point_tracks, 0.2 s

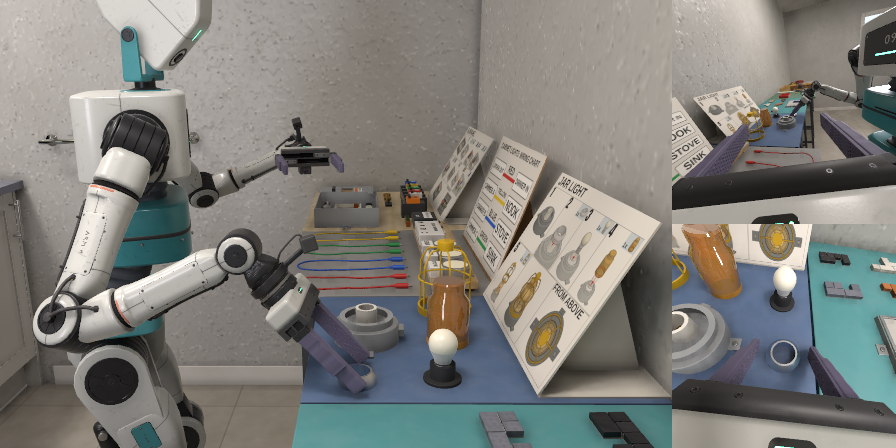R 34 224 964, 70 71 11, -10 24 -97, 88. L -56 -139 1537, 20 30 -93, -98 5 -19, 128. Camera 475, -2 -97 -24
0: (302.7, 313.5, 0.951)
1: (359.0, 351.7, 1.016)
2: (354.5, 384.1, 0.912)
10: (304.8, 157.3, 1.649)
11: (282.7, 168.1, 1.522)
12: (341.5, 165.9, 1.551)

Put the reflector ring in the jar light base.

0: (302.6, 315.3, 0.952)
1: (358.8, 353.3, 1.017)
2: (354.2, 385.9, 0.913)
10: (304.9, 157.3, 1.649)
11: (282.7, 168.1, 1.522)
12: (341.5, 165.9, 1.551)
